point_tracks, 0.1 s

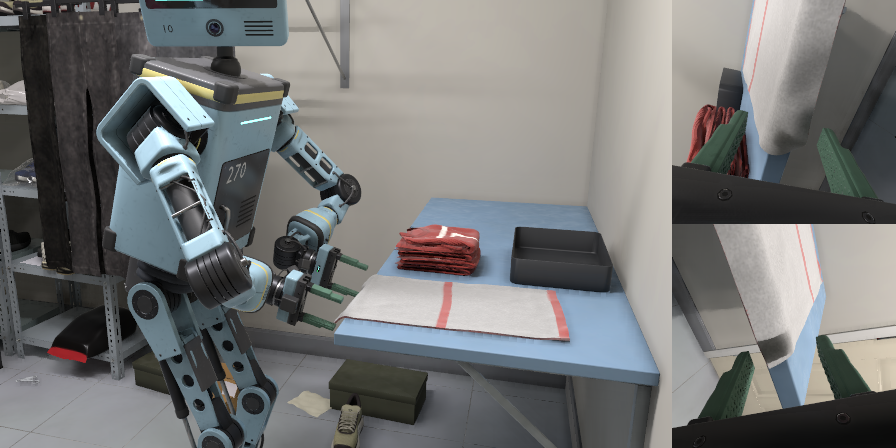R -5 197 1386, 93 32 -18, 25 -90 -35, 60. L 60 146 1612, 92 33 -21, -27 92 27, 67. Base. Camera 1361, 0 -97 -25
0: (283.5, 293.1, 1.407)
1: (328.4, 326.5, 1.400)
2: (337.1, 295.9, 1.372)
10: (315.7, 263.5, 1.637)
11: (353.3, 294.4, 1.623)
12: (362.7, 264.2, 1.600)
base: (0.000, 0.000, 0.000)

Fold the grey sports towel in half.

0: (284.1, 293.3, 1.409)
1: (328.7, 327.1, 1.399)
2: (337.7, 296.1, 1.374)
10: (315.5, 264.3, 1.641)
11: (353.2, 295.2, 1.630)
12: (362.6, 264.3, 1.604)
